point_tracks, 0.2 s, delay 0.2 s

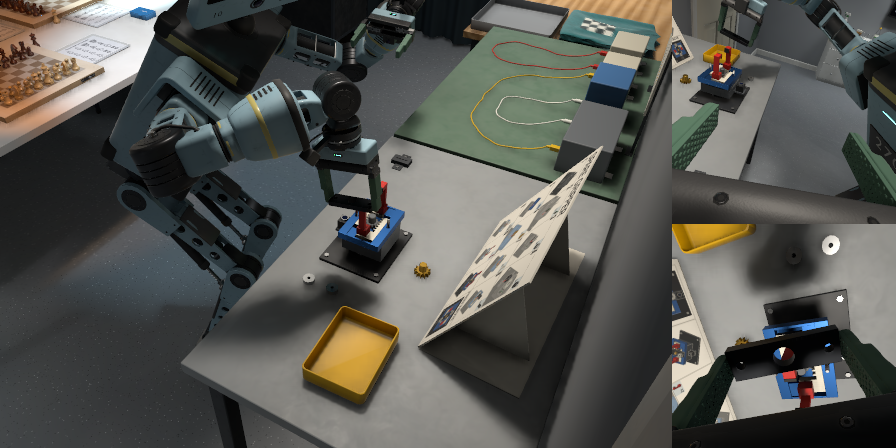R 31 -47 1095, 14 82 55, -85 -18 49, 92. L 100 -439 1428, -44 73 -52, -90 -32 30, 110. Base. Camera 870, 0 -75 -66
0: (342.6, 141.3, 1.028)
1: (377.5, 202.9, 1.067)
2: (326.4, 193.8, 1.122)
10: (393.9, 19.0, 1.490)
11: (351.5, 39.8, 1.447)
12: (399.9, 51.7, 1.408)
base: (0.000, 0.000, 0.000)

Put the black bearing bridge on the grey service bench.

0: (308.2, 185.7, 1.027)
1: (346.3, 244.9, 1.057)
2: (302.5, 239.0, 1.112)
